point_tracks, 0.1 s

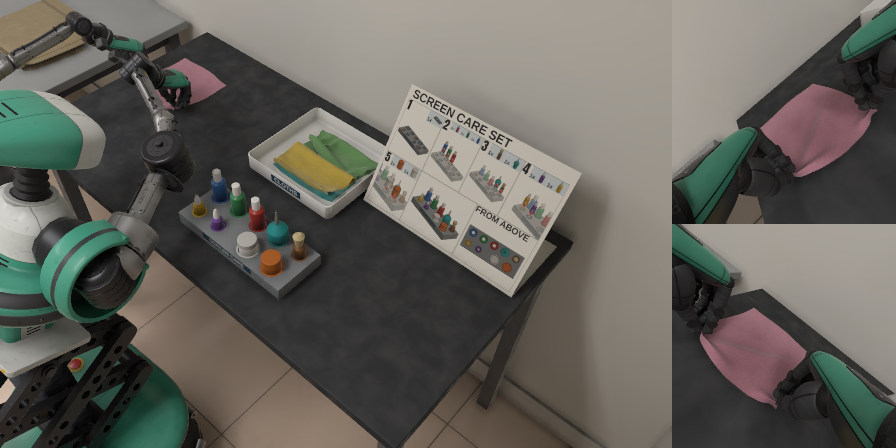R -448 -340 1758, -5 58 81, 57 -65 50, 0, tips 13 43 124, 21 49 125, 4 50 125, -12 47 122, -28 49 110. L -565 -430 1839, 9 70 70, -83 45 -34, 0, tips 14 -41 125, 23 -51 126, 3 -50 125, -13 -47 122, -27 -49 109. Base. Camera 1124, 1 -66 -75
0: (165.7, 66.3, 1.661)
1: (170.4, 102.3, 1.753)
2: (175.4, 98.3, 1.763)
3: (0.013, 0.043, 0.124)
4: (0.021, 0.049, 0.125)
5: (0.004, 0.050, 0.125)
6: (-0.012, 0.047, 0.122)
7: (-0.028, 0.049, 0.110)
10: (126.3, 36.7, 1.754)
11: (136.4, 75.8, 1.835)
12: (142.9, 73.2, 1.842)
13: (0.014, -0.041, 0.125)
14: (0.023, -0.051, 0.126)
15: (0.003, -0.050, 0.125)
16: (-0.013, -0.047, 0.122)
17: (-0.027, -0.049, 0.109)
base: (0.000, 0.000, 0.000)

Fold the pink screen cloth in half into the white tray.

0: (165.3, 64.4, 1.657)
1: (169.9, 100.6, 1.749)
2: (175.0, 96.6, 1.759)
3: (0.016, 0.053, 0.121)
4: (0.021, 0.043, 0.123)
5: (0.004, 0.047, 0.124)
10: (125.7, 34.7, 1.749)
11: (135.9, 74.0, 1.830)
12: (142.5, 71.4, 1.837)
13: (0.016, -0.054, 0.120)
14: (0.020, -0.042, 0.123)
15: (0.004, -0.046, 0.124)
